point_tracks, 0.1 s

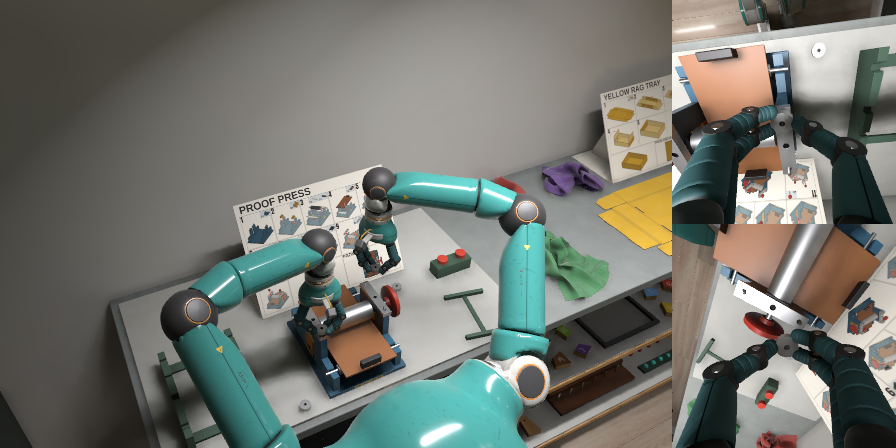R 96 100 1424, 2 78 62, -85 -32 42, 13, tips 0 -15 144, 12 15 146, -12 16 146. L -34 228 1337, 0 78 62, -96 19 -23, 14, tips 0 16 144, 12 -15 145, -12 -16 146. Base. Camera 1177, 0 -78 -63
0: (377.1, 225.6, 1.349)
1: (382.1, 268.1, 1.417)
2: (369.7, 263.2, 1.431)
3: (0.000, -0.015, 0.144)
4: (0.012, 0.015, 0.146)
5: (-0.012, 0.016, 0.146)
10: (318.6, 287.5, 1.263)
11: (312.2, 328.5, 1.333)
12: (327.1, 325.0, 1.341)
13: (0.000, 0.016, 0.144)
14: (0.012, -0.015, 0.145)
15: (-0.012, -0.016, 0.146)
base: (0.000, 0.000, 0.000)

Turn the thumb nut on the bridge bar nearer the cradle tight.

0: (372.1, 226.8, 1.352)
1: (374.9, 267.9, 1.423)
2: (367.0, 265.5, 1.430)
3: (0.000, 0.010, 0.131)
4: (0.012, -0.005, 0.137)
5: (-0.012, -0.006, 0.136)
10: (318.8, 287.5, 1.263)
11: (315.4, 327.7, 1.335)
12: (324.3, 325.7, 1.339)
13: (0.000, -0.009, 0.131)
14: (0.012, 0.003, 0.137)
15: (-0.012, 0.004, 0.137)
base: (0.000, 0.000, 0.001)
